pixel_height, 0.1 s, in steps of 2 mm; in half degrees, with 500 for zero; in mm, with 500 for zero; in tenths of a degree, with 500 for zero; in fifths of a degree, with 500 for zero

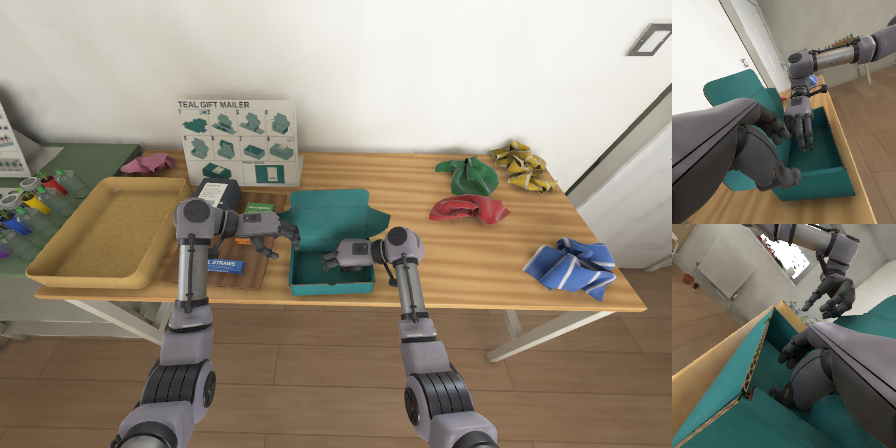R 2 682 371, -42 89 17, -91 -42 -3, 39, tips 15 23 124, 23 76 125, 5 77 126, -11 40 66, -27 37 60. L -133 572 364, 40 92 -7, -87 35 -34, 45, tips 15 -17 125, 23 -77 126, 5 -77 125, -11 -40 66, -27 -38 59. Base. Head 0 52. Camera 1529, 0 79 62, 100 0 0

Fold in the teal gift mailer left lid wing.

R336270418499500500526t500473500i500500500m500500500r500501500l500501499 L275232502491473470501t500501499i500499500m500500500r500500500l500500500 B500500500
